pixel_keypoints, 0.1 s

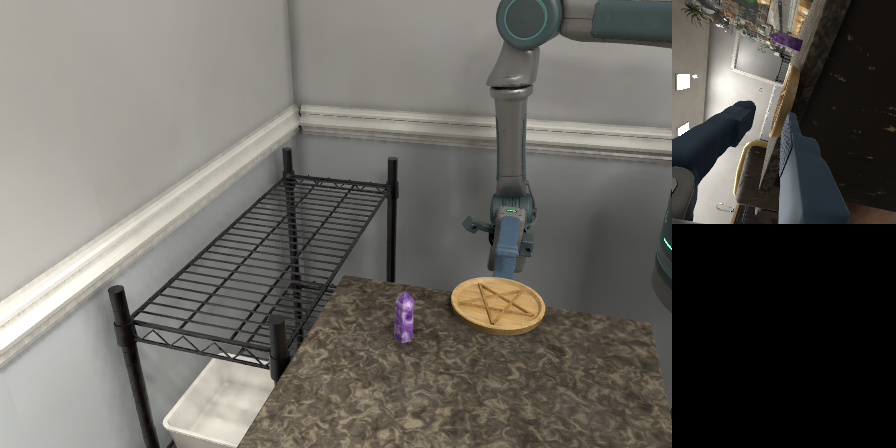R 277 85 972, -31 45 -84, 1 88 47, 36. Camera 526, -3 -89 -45

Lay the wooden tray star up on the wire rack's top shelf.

R669527502666555502663598501
